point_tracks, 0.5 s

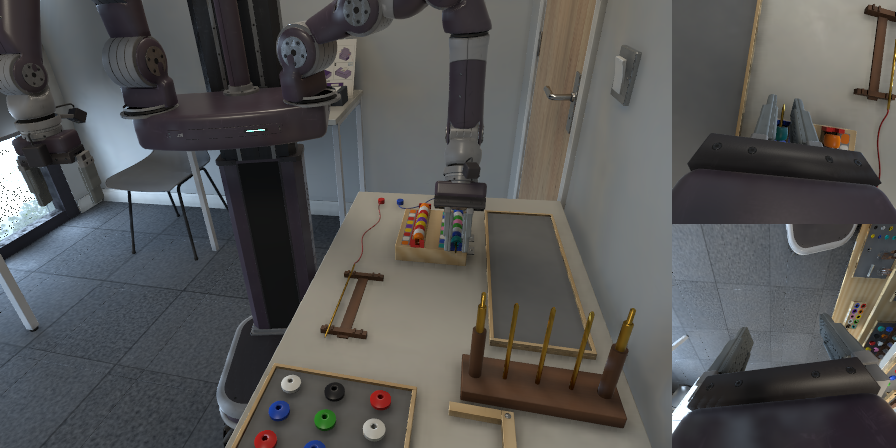R -508 -53 818, 8 87 49, 100 -5 -6, 94. L 234 42 833, -9 99 -7, -96 -7 27, 22. Base. Camera 519, -8 -87 -49
0: (43.4, 134.7, 0.759)
1: (40.8, 197.2, 0.822)
2: (97.9, 193.8, 0.815)
10: (459.7, 183.9, 0.841)
11: (444.2, 243.9, 0.839)
12: (466.4, 245.7, 0.827)
base: (0.000, 0.000, 0.000)

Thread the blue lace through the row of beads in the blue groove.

0: (43.5, 134.6, 0.760)
1: (40.9, 197.1, 0.822)
2: (98.0, 193.7, 0.815)
10: (459.7, 184.4, 0.842)
11: (449.9, 244.8, 0.836)
12: (460.5, 245.7, 0.830)
